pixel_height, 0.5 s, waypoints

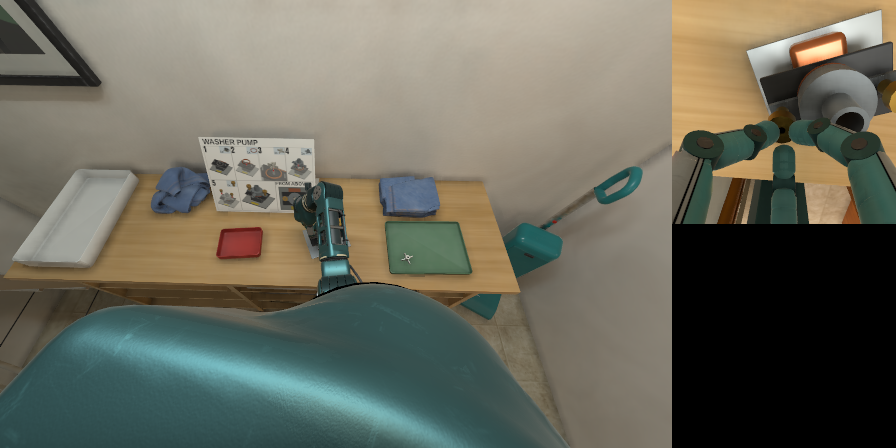R -85 764 426, 0 100 -1, 90 0 -44, 11, tips 0 -13 152, 12 7 153, -12 7 153. Base. Camera 885, 0 87 50, 100 0 0

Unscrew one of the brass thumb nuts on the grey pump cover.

R311229109500576499499t500500500i500500500m501500500 B500500500
